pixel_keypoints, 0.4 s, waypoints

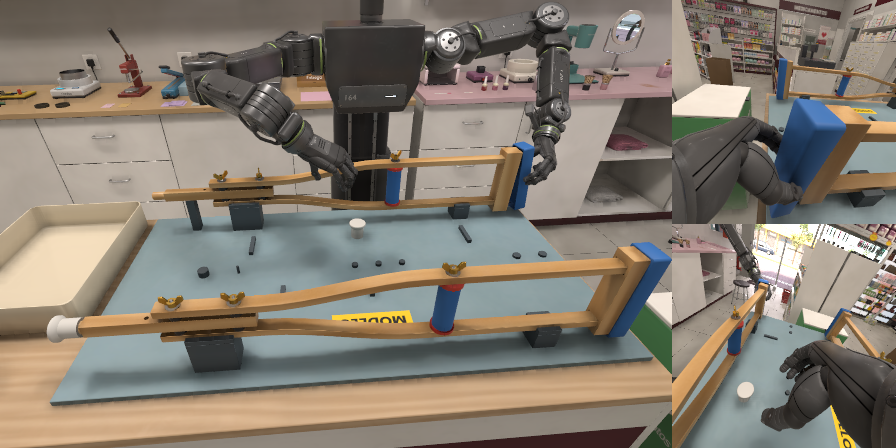R -7 -98 775, 8 56 82, 98 9 -16, 50, tips 13 8 104, 18 71 105, 3 71 105, -10 71 102, -22 69 93. L 478 -125 955, -69 69 22, -29 -54 79, 40, tips 8 -10 104, 20 -62 106, 6 -63 106, -9 -36 47, -18 -35 43. Base. Camera 551, -1 -83 -55

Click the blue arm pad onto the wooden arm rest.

R490363500479427501514431499t500500500i500500500m500500500r500500500l499503499 L724380489679424488689436501t510445471i497527490m498530485r500500501l500500500 B500500500
